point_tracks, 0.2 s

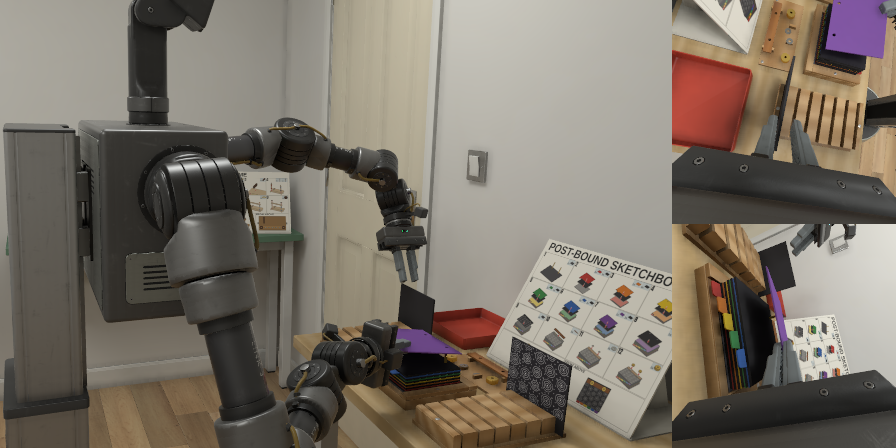R 127 233 1319, 58 1 81, 17 -98 -11, 1. L 172 125 1647, 15 94 -31, -92 2 -40, 20. Base. Camera 544, 3 -98 -17
0: (367.6, 354.4, 1.221)
1: (401.0, 350.7, 1.320)
2: (403.0, 339.9, 1.318)
10: (398.4, 228.1, 1.684)
11: (400.2, 276.1, 1.639)
12: (414.9, 275.3, 1.655)
base: (0.000, 0.000, 0.000)

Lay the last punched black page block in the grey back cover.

0: (366.7, 358.8, 1.222)
1: (400.3, 354.1, 1.321)
2: (402.1, 344.0, 1.319)
10: (397.7, 238.0, 1.687)
11: (399.6, 286.1, 1.643)
12: (414.3, 285.2, 1.659)
